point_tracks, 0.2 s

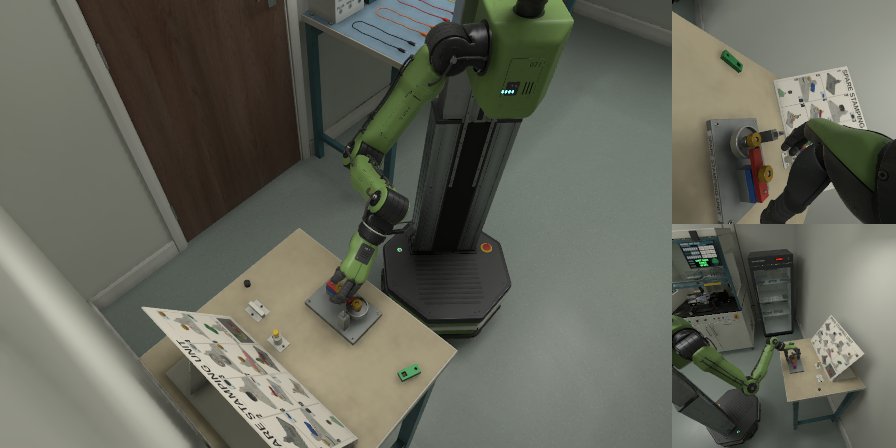R 12 135 1128, -49 45 75, -20 77 -60, 83, tips 15 -4 125, 24 94 126, 6 94 125, -10 40 66. Camera 1075, -2 -61 -79
0: (367.7, 260.6, 1.039)
1: (344.1, 262.5, 1.159)
2: (335.6, 299.5, 1.097)
3: (0.015, -0.004, 0.125)
4: (0.024, 0.094, 0.126)
5: (0.006, 0.094, 0.125)
6: (-0.010, 0.040, 0.066)

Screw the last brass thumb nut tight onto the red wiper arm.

0: (366.9, 260.6, 1.040)
1: (343.7, 266.6, 1.155)
2: (336.2, 296.2, 1.104)
3: (0.015, 0.008, 0.125)
4: (0.024, 0.084, 0.126)
5: (0.006, 0.083, 0.125)
6: (-0.010, 0.040, 0.065)
